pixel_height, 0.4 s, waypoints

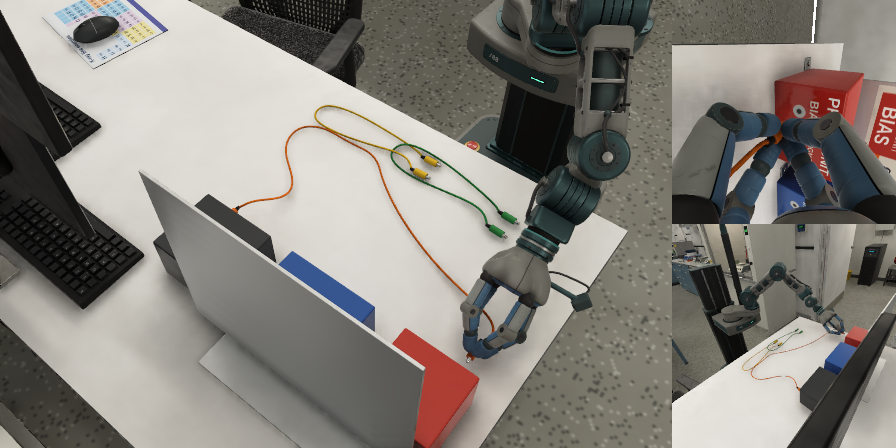R 175 939 453, -53 53 -66, -79 -60 15, 7, tips 0 -18 156, 9 0 157, 0 8 157, -17 0 156. Camera 994, -3 81 59, 100 4 0

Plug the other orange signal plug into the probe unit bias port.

R472353051498501501493t500514493i475500483m500475483r522499488
